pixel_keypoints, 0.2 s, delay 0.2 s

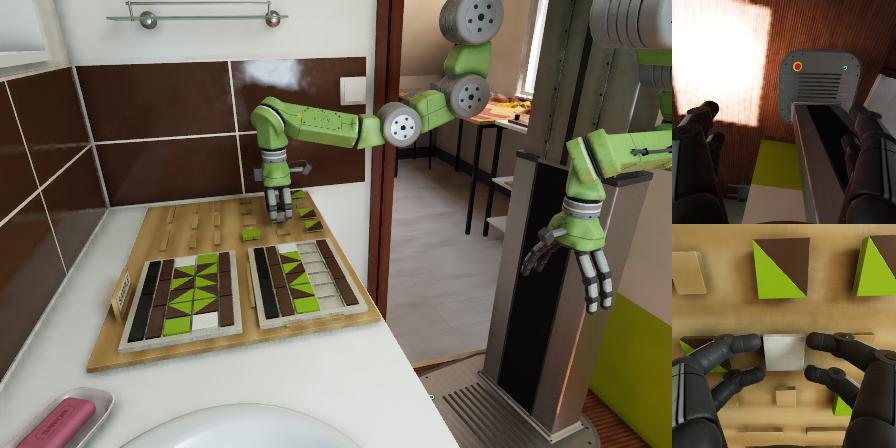R -147 -19 1101, 2 91 41, 25 39 -88, 39, tips 18 -28 130, 18 28 130, -18 28 130, -18 -28 130. L 436 117 819, 2 91 41, -41 -37 83, 126, tips 18 74 147, 18 -74 147, -18 -74 147, -18 74 147. Base. Camera 456, -2 -91 -41

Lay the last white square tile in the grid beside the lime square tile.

R439423501441483498444494505t500504500i500495500m500495500r500505500 L738505500 B500500500
